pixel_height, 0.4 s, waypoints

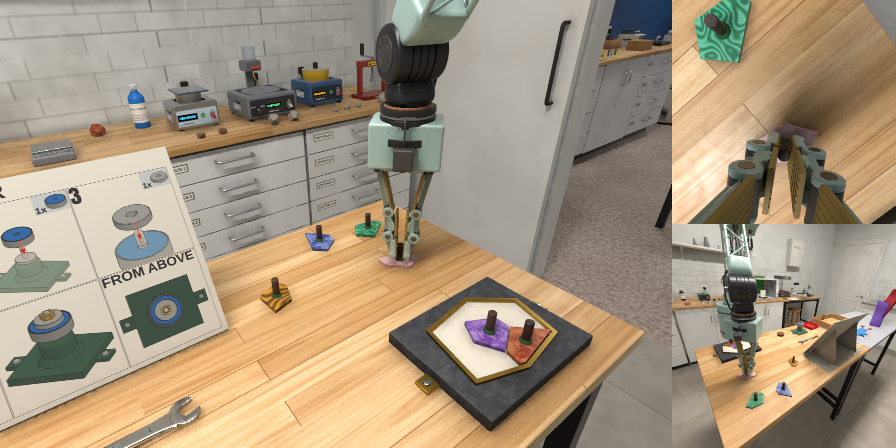R 110 404 650, 0 100 0, 97 0 -23, 11. Camera 446, -2 48 88, 100 3 0

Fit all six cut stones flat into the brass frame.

R413227094500494500489
